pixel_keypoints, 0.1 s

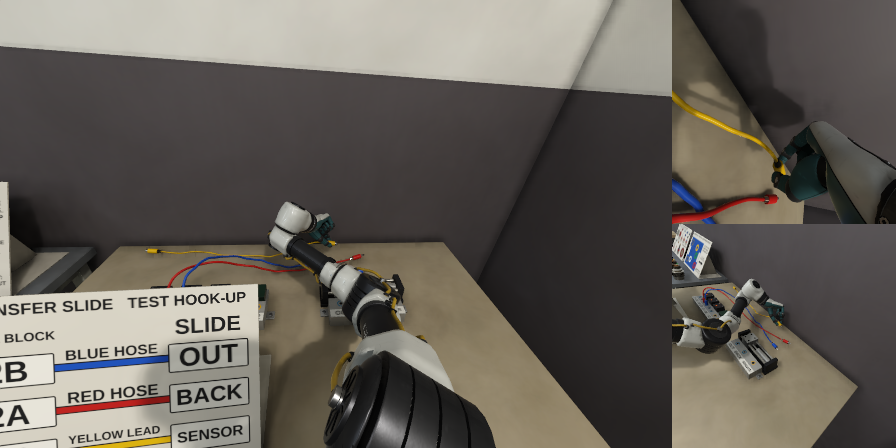R -24 60 867, 56 68 48, -1 -57 82, 3, tips 16 33 124, 17 59 125, 7 45 63, -10 43 56, -22 42 51. Base. Head -67 29. Camera 562, 6 -85 -52

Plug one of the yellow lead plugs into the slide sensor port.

R471486482488527493489523483t501515495i501486495m500500500r500500500l500500500 B500500500 E501500
